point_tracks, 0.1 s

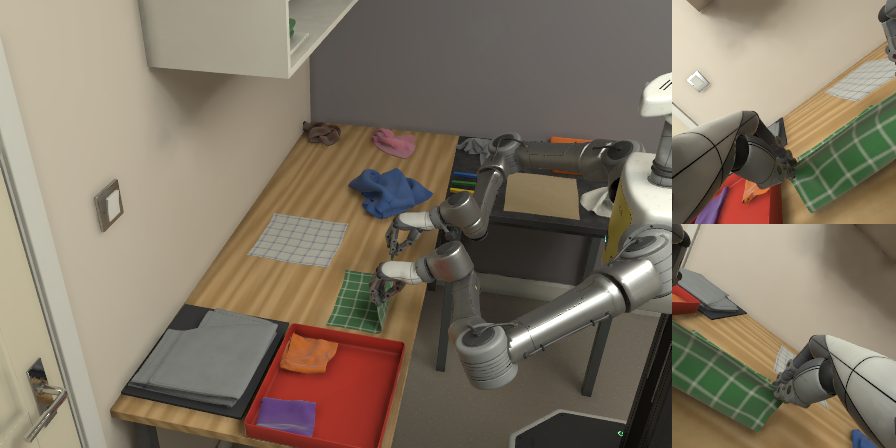R 169 73 1938, -34 75 57, -91 -42 0, 0, tips 18 47 135, 25 56 136, 7 56 136, -11 51 131. L 115 186 1757, -34 75 57, 91 42 -1, 0, tips 17 -42 135, 26 -52 135, 9 -54 137, -11 -51 132. Base. Camera 1195, 0 -85 -53
0: (411.5, 216.9, 1.870)
1: (397.5, 250.2, 1.938)
2: (391.2, 247.3, 1.938)
3: (0.018, 0.047, 0.135)
4: (0.025, 0.056, 0.136)
5: (0.007, 0.056, 0.136)
6: (-0.011, 0.051, 0.131)
10: (397.8, 261.7, 1.689)
11: (383.2, 296.8, 1.757)
12: (376.1, 293.5, 1.757)
13: (0.017, -0.042, 0.135)
14: (0.026, -0.052, 0.135)
15: (0.009, -0.054, 0.137)
16: (-0.011, -0.051, 0.132)
base: (0.000, 0.000, 0.000)

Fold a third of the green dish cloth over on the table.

0: (402.0, 209.2, 1.868)
1: (392.8, 244.3, 1.935)
2: (386.0, 241.9, 1.936)
3: (0.021, 0.076, 0.121)
4: (0.020, 0.035, 0.127)
5: (0.006, 0.046, 0.131)
10: (387.2, 253.4, 1.685)
11: (377.5, 290.5, 1.751)
12: (370.1, 287.8, 1.753)
13: (0.021, -0.074, 0.121)
14: (0.020, -0.035, 0.128)
15: (0.006, -0.042, 0.131)
16: (-0.011, -0.052, 0.131)
